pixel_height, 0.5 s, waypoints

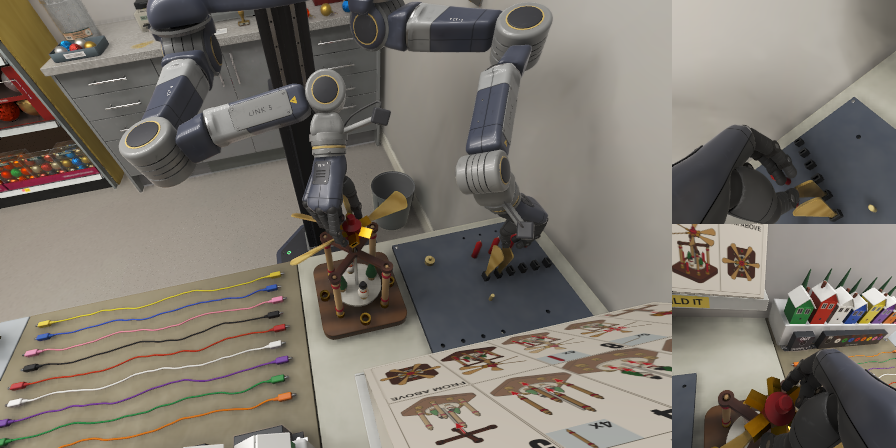R -17 462 387, 29 95 -11, -43 3 -90, 34, tips 15 13 125, 15 80 125, 6 43 74, -10 41 66, -21 39 60. L 320 572 413, 0 100 1, -98 0 -19, 10, tips 15 -35 125, 24 -59 125, 6 -59 126, -10 -40 66, -21 -39 59. Base. Camera 708, -7 76 65, 100 9 0

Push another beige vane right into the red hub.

R349227245500500500499t499501499i500499500m500500500l500499500 L509246118499500500501t500501499i500500500r500500500l500500500 B500500500
